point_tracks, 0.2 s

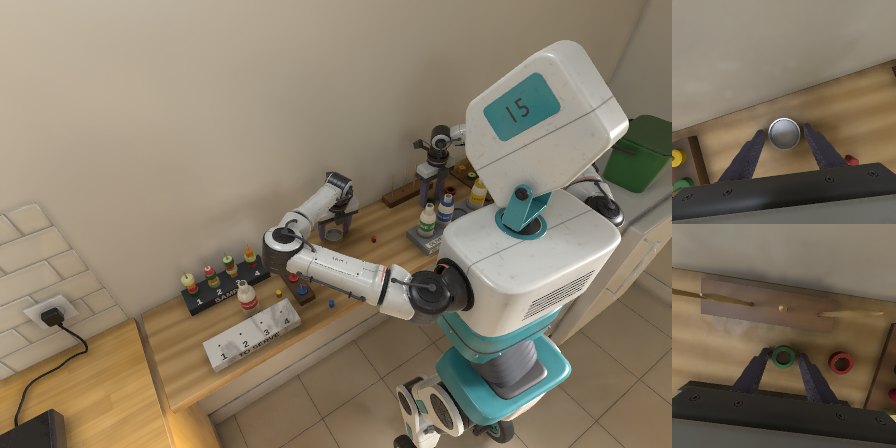R 337 -86 1378, 4 70 71, 84 -40 35, 56. L -7 28 1269, -6 51 86, 92 -30 24, 72. Base. Camera 921, -4 -70 -71
0: (433.8, 172.2, 1.293)
1: (421.1, 203.0, 1.365)
2: (437.1, 194.9, 1.391)
10: (334.7, 212.1, 1.166)
11: (345.5, 227.4, 1.280)
12: (319.8, 235.9, 1.258)
base: (0.000, 0.000, 0.000)

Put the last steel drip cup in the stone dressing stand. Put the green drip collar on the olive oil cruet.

0: (433.7, 172.8, 1.295)
1: (420.9, 203.5, 1.367)
2: (436.9, 195.4, 1.393)
10: (334.8, 212.9, 1.168)
11: (345.5, 228.1, 1.282)
12: (319.8, 236.6, 1.260)
